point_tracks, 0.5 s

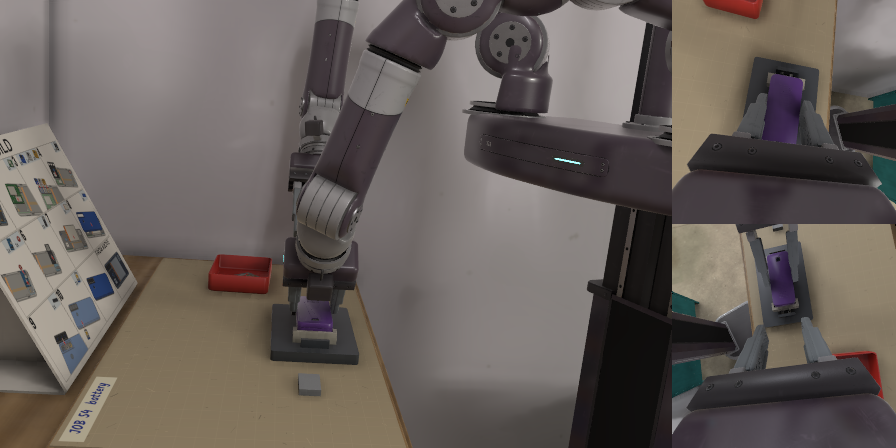R -31 8 1139, -3 91 -41, -99 -7 -9, 48. L -31 108 1035, -10 58 81, 99 6 8, 47. Base. Camera 391, 8 -97 -21
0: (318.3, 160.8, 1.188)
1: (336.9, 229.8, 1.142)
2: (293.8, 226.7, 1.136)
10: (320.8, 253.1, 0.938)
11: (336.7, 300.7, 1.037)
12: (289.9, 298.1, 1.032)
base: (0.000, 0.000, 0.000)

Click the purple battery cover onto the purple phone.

0: (316.1, 161.2, 1.188)
1: (334.9, 230.2, 1.142)
2: (291.7, 227.3, 1.136)
10: (320.6, 254.1, 0.937)
11: (342.3, 301.9, 1.038)
12: (284.2, 298.9, 1.031)
